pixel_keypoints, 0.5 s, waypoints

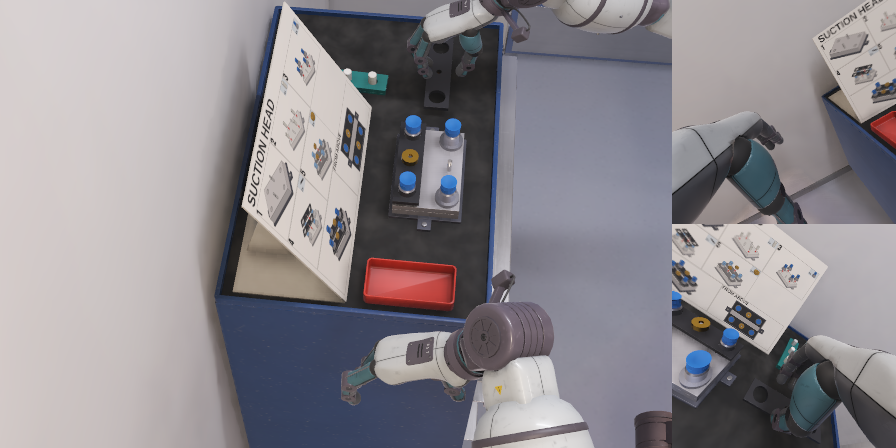R 199 -291 1917, -1 53 85, -99 -11 6, 41, tips 21 27 153, 34 87 155, 9 89 155. L 98 231 1457, 2 55 84, 100 6 -6, 119, tips 22 14 152, 30 -130 154, 6 -130 154. Base. Camera 2489, -2 -55 -84

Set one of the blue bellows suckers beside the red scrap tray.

R626263438634334441603329441t500504500i500497499m500496500 L572688500618749500520739500 B500500500
